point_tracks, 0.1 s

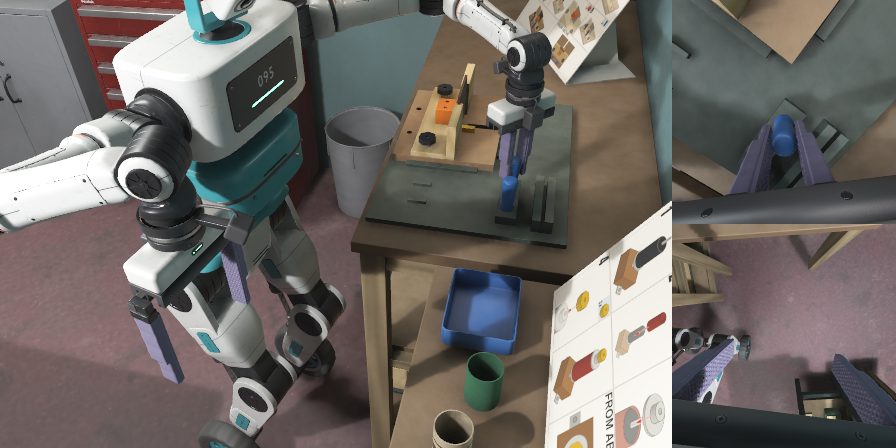R -162 135 792, 7 75 65, -48 60 -64, 128. L 363 -110 1284, 7 76 65, 88 -35 32, 28. Base. Camera 1707, -7 -76 -65
0: (185.7, 262.0, 0.714)
1: (241.3, 290.7, 0.839)
2: (169.2, 373.6, 0.745)
10: (518.8, 118.6, 1.206)
11: (520.9, 165.5, 1.292)
12: (502.4, 173.1, 1.276)
base: (0.000, 0.000, 0.000)

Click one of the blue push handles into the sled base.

10: (519.4, 110.1, 1.195)
11: (516.1, 160.1, 1.276)
12: (508.3, 163.3, 1.269)
